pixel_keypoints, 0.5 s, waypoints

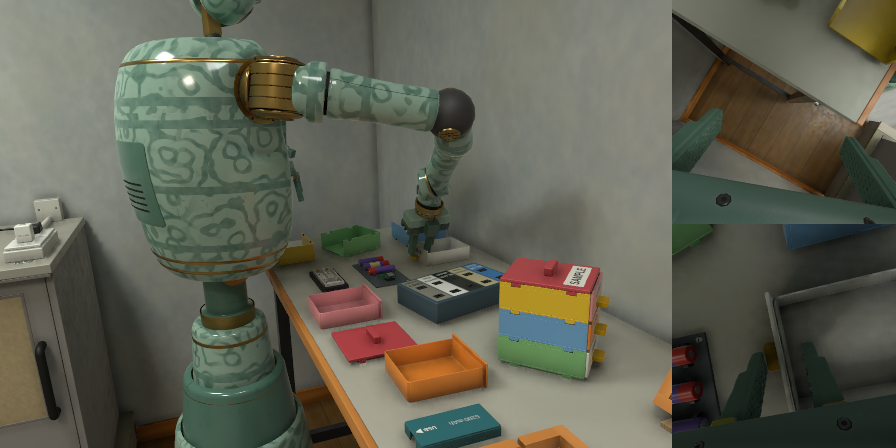R 217 66 1354, -7 79 60, 95 -13 28, 34. L -163 -73 1644, 26 97 -2, -81 20 -55, 110. Base. Camera 454, -6 -97 -25

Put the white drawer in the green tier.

R590481500578536504585535497 L438410500
